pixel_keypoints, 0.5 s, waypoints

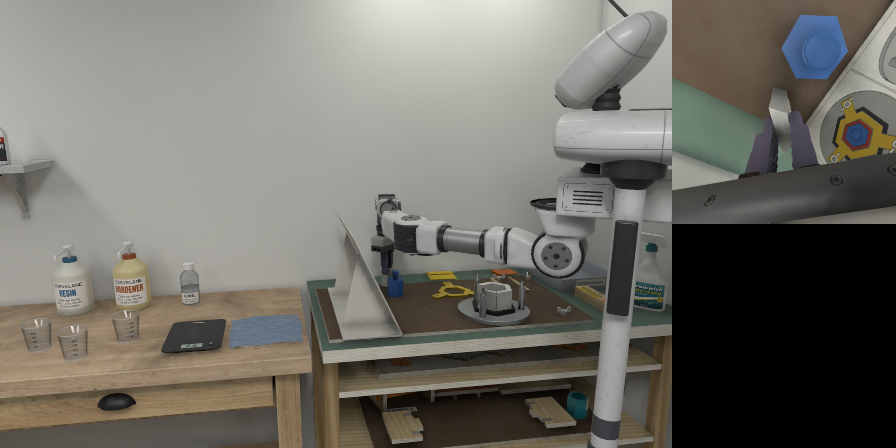R 170 154 1756, 3 98 20, -65 17 -74, 14. Base. Camera 1416, -3 -98 -21

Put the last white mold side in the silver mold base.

R555482480557534479555537482 B500500500
